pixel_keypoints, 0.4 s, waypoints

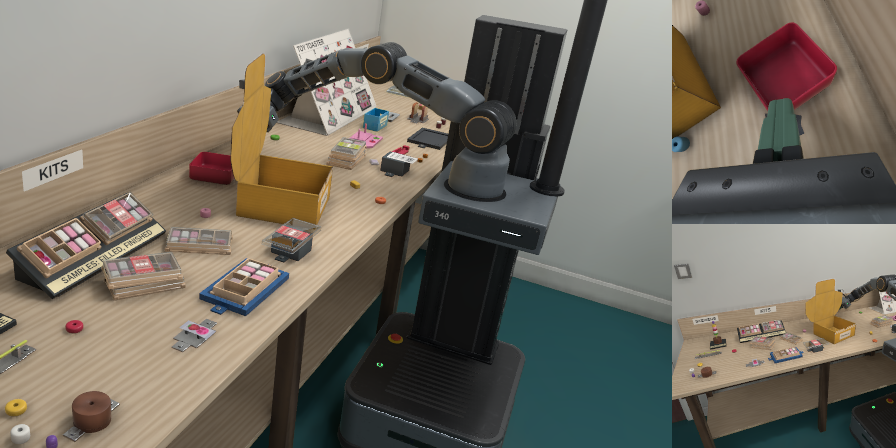R -258 -244 1935, -55 75 -37, -80 -34 49, 0. Base. Camera 747, 11 -89 -43

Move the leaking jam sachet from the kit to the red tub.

R423325491400371490395368490
